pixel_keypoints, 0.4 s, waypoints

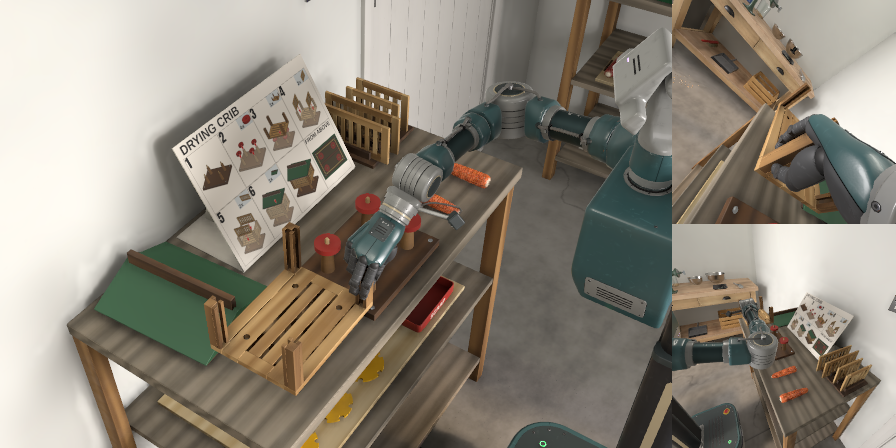R 54 115 1513, -26 78 56, -52 37 -77, 18, tips 16 30 124, 24 63 126, 7 63 126, -10 40 60, -21 40 54. Base. Camera 2063, -2 -73 -68

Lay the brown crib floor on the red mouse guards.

R567441511550515506544522514t503533486i497481493m498480490r500501497l500501498 B500500500
